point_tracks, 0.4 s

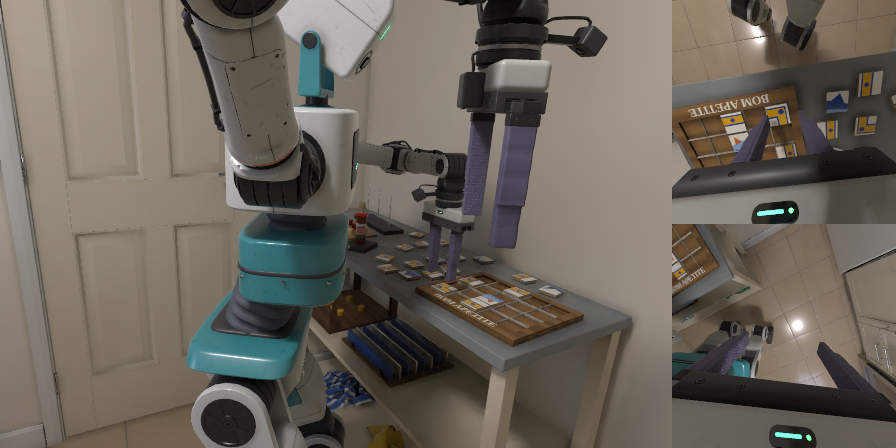R 173 -6 490, -4 96 26, -9 26 -96, 128. L 261 116 1045, -3 97 26, -47 -24 85, 54. Base. Camera 433, 4 -96 -26
0: (499.5, 110.3, 0.459)
1: (470.8, 204.0, 0.561)
2: (503.6, 235.9, 0.419)
10: (445.6, 223.2, 1.015)
11: (430.8, 265.3, 1.077)
12: (451.3, 275.4, 1.014)
base: (0.000, 0.000, 0.000)

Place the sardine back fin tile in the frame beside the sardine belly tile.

0: (499.5, 110.4, 0.459)
1: (470.8, 204.1, 0.561)
2: (503.7, 236.0, 0.419)
10: (418.8, 218.6, 1.096)
11: (406.5, 257.8, 1.159)
12: (423.1, 267.0, 1.096)
